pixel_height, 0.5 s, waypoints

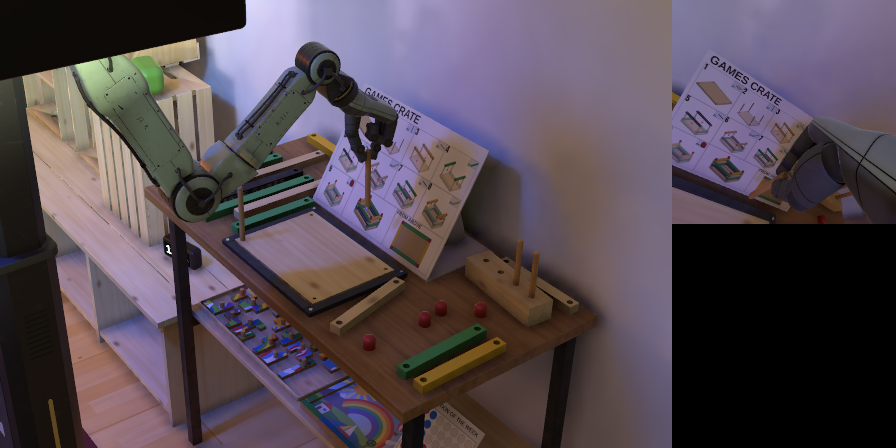R 72 1045 1996, 1 100 0, 90 -1 44, 0, tips 20 41 148, 22 66 151, 8 54 76, -13 52 67. Base. Camera 1289, 0 52 85, 100 0 0

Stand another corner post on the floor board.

R320154188500484501499t502513496i502486495m500499501r500500500 B500500500
